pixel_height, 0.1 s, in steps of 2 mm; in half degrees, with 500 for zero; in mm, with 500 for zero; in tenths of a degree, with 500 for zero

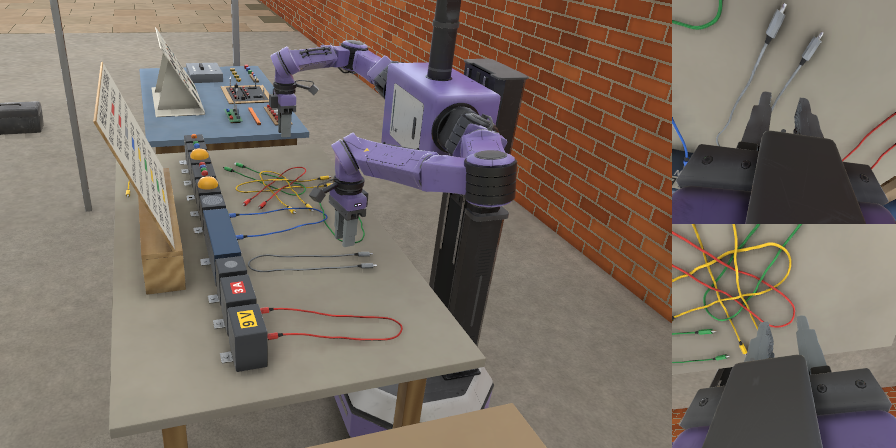R -129 623 1752, 0 100 0, -31 0 95, 30. L 54 686 1211, -1 100 0, 45 0 -89, 30. Base. Camera 1569, 2 47 88, 100 -5 0

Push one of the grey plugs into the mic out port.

R283130473 L355238441500538500500 B500500500
